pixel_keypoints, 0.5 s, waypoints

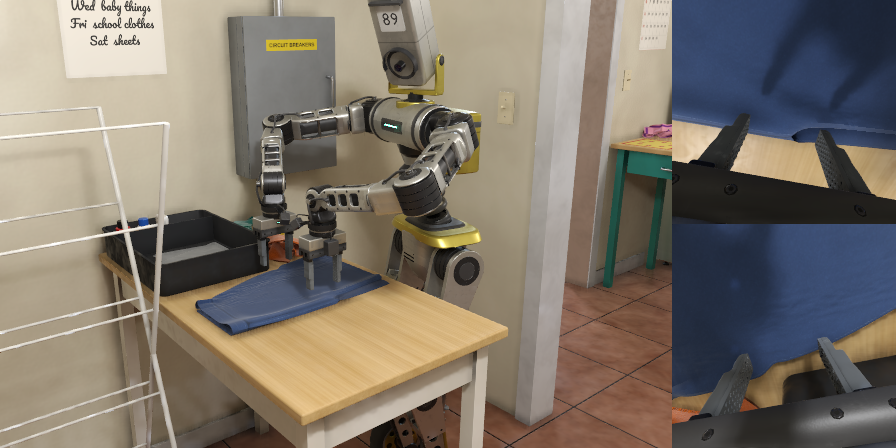R -163 92 1740, 1 96 28, -79 18 -58, 70. L -31 139 1573, 2 96 28, 79 -19 58, 70. Base. Camera 631, -1 -96 -28

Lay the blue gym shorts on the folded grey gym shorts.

R439507507 L486536507501598507472611507
